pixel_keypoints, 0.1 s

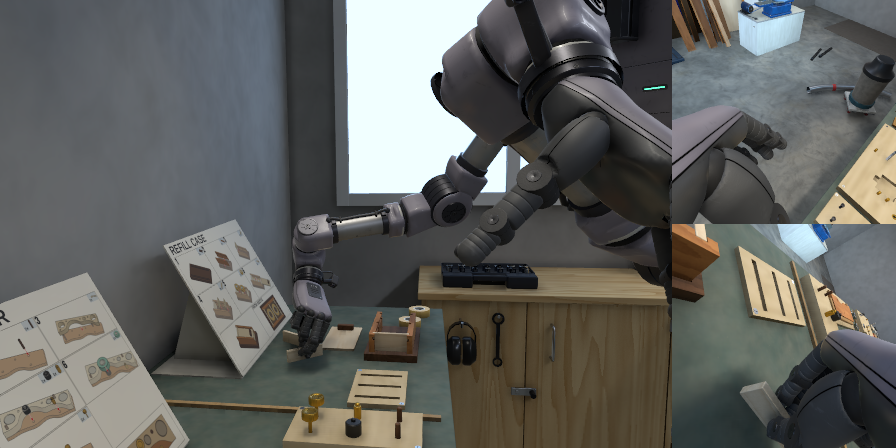R -64 259 1147, -33 94 -6, 46 11 -88, 2, tips 15 38 124, 21 55 126, 5 55 125, -11 40 61, -27 37 55. L 128 32 297, -52 82 -24, -76 -31 57, 96, tips 15 12 123, 26 -105 124, 5 -106 125, -16 -106 122, -40 -102 103. Base. Camera 439, -2 -99 -13

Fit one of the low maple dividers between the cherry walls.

R486576496466657494469660498t505529486i498481491m500486493r500501497l500500499 L820334501 B500500500
